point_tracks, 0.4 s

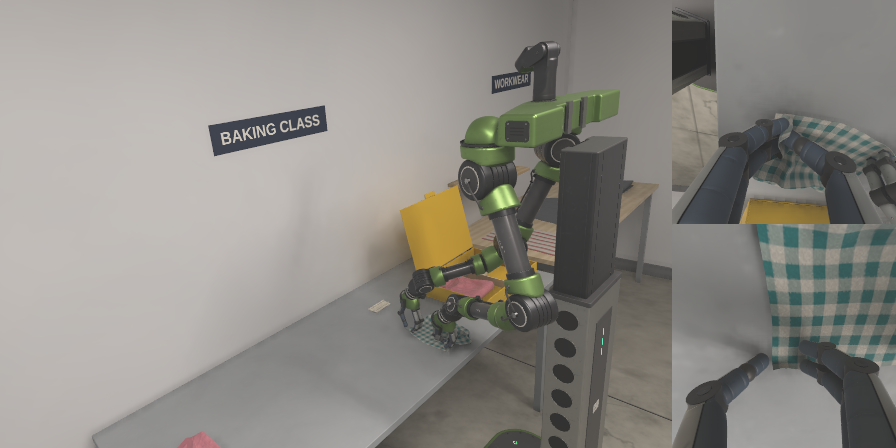R 305 419 1840, 6 95 29, 63 19 -76, 32, tips 0 -25 145, 12 24 146, -12 24 147. L 415 447 1685, 23 80 56, -83 -13 53, 0, tips 0 5 145, 12 -3 147, -12 -3 147. Base. Camera 1040, -10 -94 -32
0: (408.8, 298.5, 1.805)
1: (404.5, 322.6, 1.860)
2: (414.1, 327.2, 1.820)
3: (0.000, -0.025, 0.145)
4: (0.012, 0.024, 0.146)
5: (-0.012, 0.024, 0.147)
10: (442.1, 320.1, 1.618)
11: (442.7, 341.0, 1.690)
12: (447.9, 342.4, 1.680)
13: (0.000, 0.005, 0.145)
14: (0.012, -0.003, 0.147)
15: (-0.012, -0.003, 0.147)
base: (0.000, 0.000, 0.000)

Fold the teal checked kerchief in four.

0: (408.8, 299.6, 1.806)
1: (404.6, 323.6, 1.861)
2: (414.1, 328.3, 1.822)
4: (0.012, 0.024, 0.147)
5: (-0.012, 0.025, 0.147)
10: (442.2, 320.1, 1.618)
11: (442.7, 340.9, 1.691)
12: (448.0, 342.4, 1.680)
13: (0.000, -0.018, 0.131)
14: (0.012, 0.017, 0.136)
15: (-0.012, 0.017, 0.136)
